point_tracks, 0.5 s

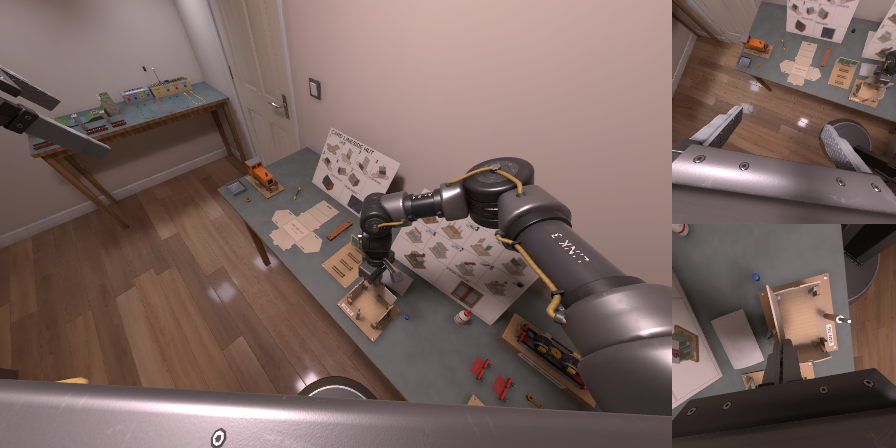R 131 187 721, 12 73 67, -73 52 -44, 1. L -353 -133 297, 8 16 98, 76 62 -16, 110. Base. Camera 806, 0 -65 -76
0: (375.9, 257.9, 0.641)
1: (378.1, 279.3, 0.726)
2: (373.8, 283.5, 0.717)
10: (-121.2, 30.8, 0.179)
11: (96.2, 150.4, 0.286)
12: (40.1, 96.0, 0.307)
base: (0.000, 0.000, 0.000)

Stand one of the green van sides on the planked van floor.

0: (376.1, 258.4, 0.643)
1: (378.6, 280.3, 0.726)
2: (374.5, 284.3, 0.717)
10: (-121.8, 30.7, 0.179)
11: (96.0, 150.4, 0.286)
12: (39.9, 96.0, 0.307)
